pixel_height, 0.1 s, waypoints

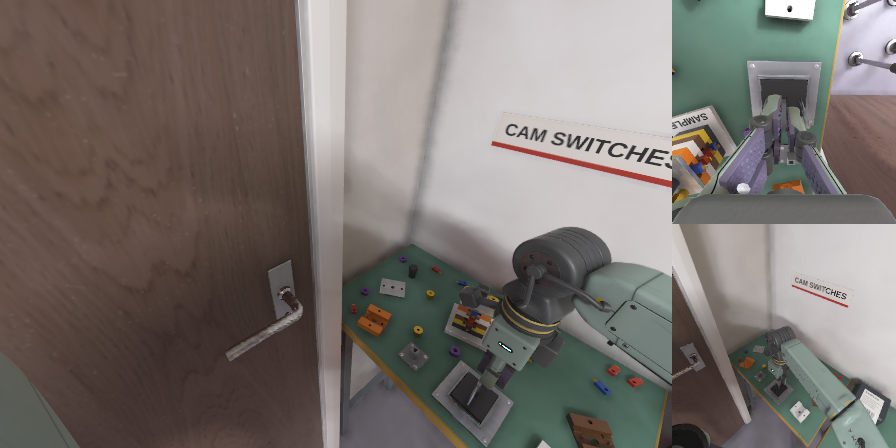R 255 452 239, 0 100 0, -77 0 -64, 5. Base. Camera 547, 0 55 84, 100 0 0

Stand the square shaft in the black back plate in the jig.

R490376091500500500495 B500500500
